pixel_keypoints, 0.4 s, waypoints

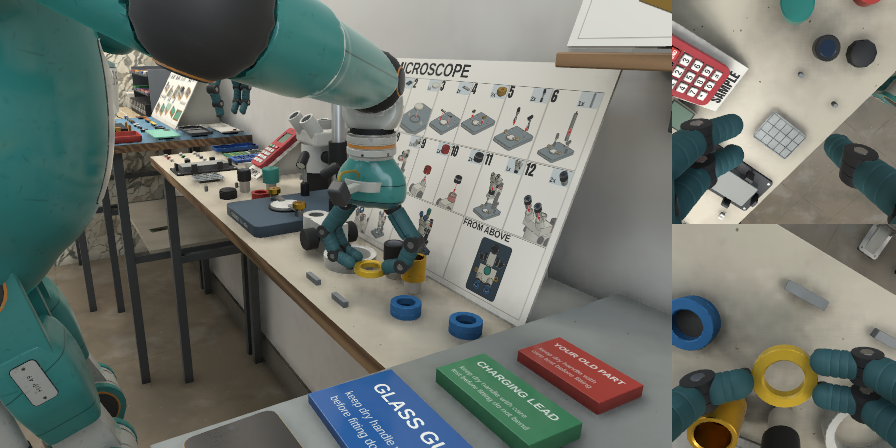R 43 58 695, 0 95 31, -86 -15 49, 33, tips 0 -27 130, 12 23 131, -12 25 131. L -239 -259 1210, 0 95 30, -41 28 -87, 54, tips 0 36 146, 12 -35 146, -12 -35 147. Base. Camera 305, 0 -95 -31

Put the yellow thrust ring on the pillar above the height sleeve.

R523289604534422604510417591t500505498i500498499m500496498 L390243500383329498404324502t500500500i500500500m500500500
